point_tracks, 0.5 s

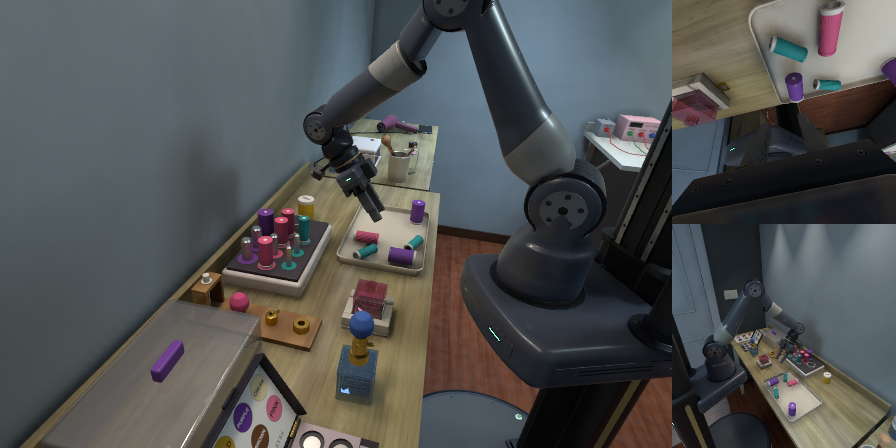R 93 -28 888, 53 81 26, 22 -43 88, 41. Base. Camera 1344, 4 -88 -48
0: (348.5, 165.1, 0.857)
1: (374.5, 216.0, 0.862)
2: (378.1, 205.0, 0.915)
base: (0.000, 0.000, 0.000)

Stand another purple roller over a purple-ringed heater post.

0: (363.9, 187.5, 0.904)
1: (393.5, 233.5, 0.900)
2: (397.4, 220.3, 0.957)
